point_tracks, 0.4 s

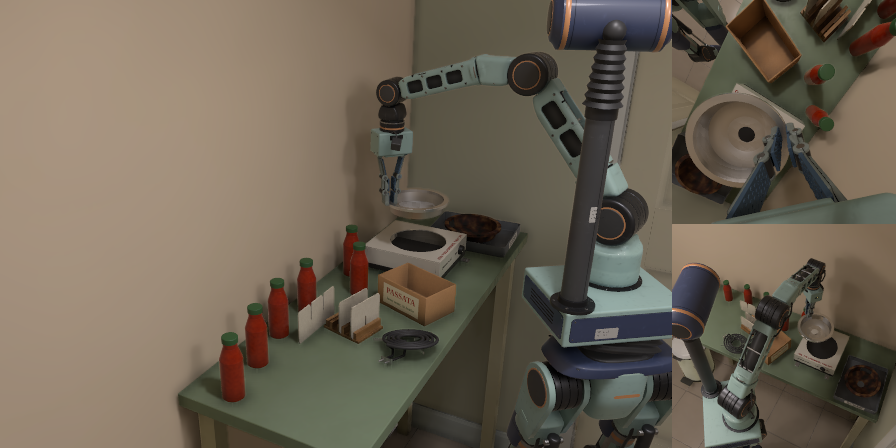R 143 -72 1782, 0 93 38, -95 12 -30, 10. Base. Camera 851, 0 -92 -39
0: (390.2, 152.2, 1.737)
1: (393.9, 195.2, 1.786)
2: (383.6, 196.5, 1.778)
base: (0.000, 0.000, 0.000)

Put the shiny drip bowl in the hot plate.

0: (391.7, 158.4, 1.807)
1: (393.8, 200.0, 1.854)
2: (386.7, 200.3, 1.852)
